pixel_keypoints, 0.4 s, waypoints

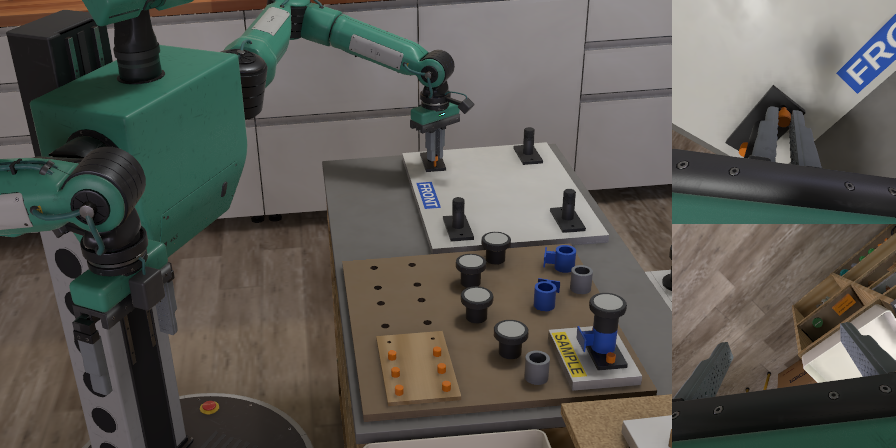R -229 146 1028, 5 87 48, 46 -45 77, 110. L 232 -164 2108, 5 88 48, -83 30 -47, 13. Base. Camera 942, -5 -87 -48

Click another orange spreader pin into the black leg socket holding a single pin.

R283555500 L597336505594408506601404503 B500500500
